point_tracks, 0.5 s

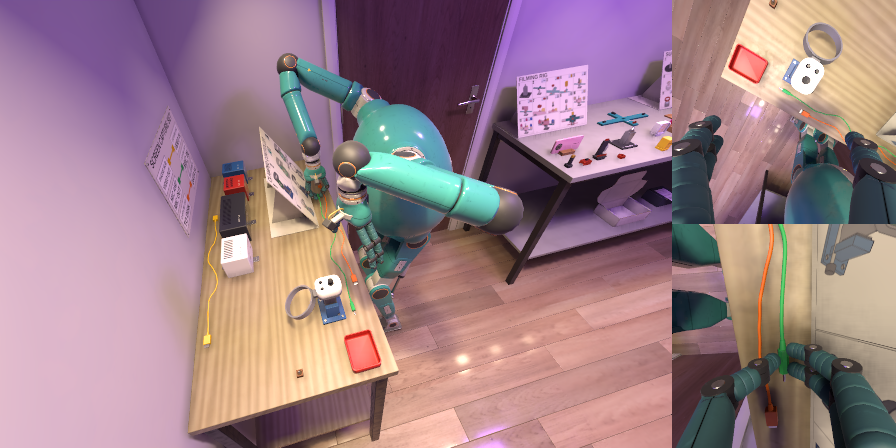R -78 -127 1306, 8 72 69, -97 22 -12, 5, tips 0 -12 145, 12 10 146, -12 10 146. L 45 48 729, 7 72 69, -65 -49 57, 126, tips 0 75 145, 12 -74 147, -12 -74 147. Base. Camera 837, -7 -72 -69
0: (313.5, 170.7, 1.223)
1: (319.9, 193.3, 1.307)
2: (314.2, 194.5, 1.304)
3: (0.000, -0.012, 0.145)
4: (0.012, 0.010, 0.146)
5: (-0.012, 0.010, 0.146)
10: (352.0, 205.1, 0.646)
11: (333.8, 227.5, 0.771)
12: (375.3, 259.6, 0.687)
13: (0.000, 0.075, 0.145)
14: (0.012, -0.074, 0.147)
15: (-0.012, -0.074, 0.147)
base: (0.000, 0.000, 0.000)

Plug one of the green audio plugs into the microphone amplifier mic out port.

0: (310.3, 150.9, 1.160)
1: (316.6, 176.0, 1.244)
2: (311.9, 177.0, 1.241)
3: (0.000, 0.001, 0.139)
4: (0.012, 0.002, 0.143)
5: (-0.012, 0.002, 0.143)
10: (352.0, 205.3, 0.646)
11: (333.8, 227.6, 0.772)
12: (375.3, 259.7, 0.688)
